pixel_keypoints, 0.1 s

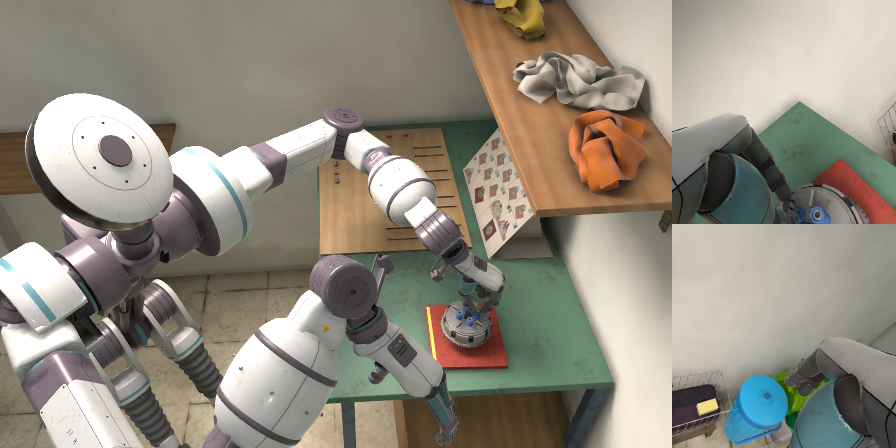R 120 286 983, 4 72 70, 75 44 -50, 119, tips 21 -14 152, 30 130 154, 6 130 155. L 357 205 1525, 4 72 69, -99 -8 14, 2, tips 22 -42 153, 24 -74 155, 9 -54 93. Base. Camera 1351, -4 -72 -69

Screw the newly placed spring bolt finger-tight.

R576700500t500500500 L646573500638620500643621500t499500500i500501500m500500500 B500500500
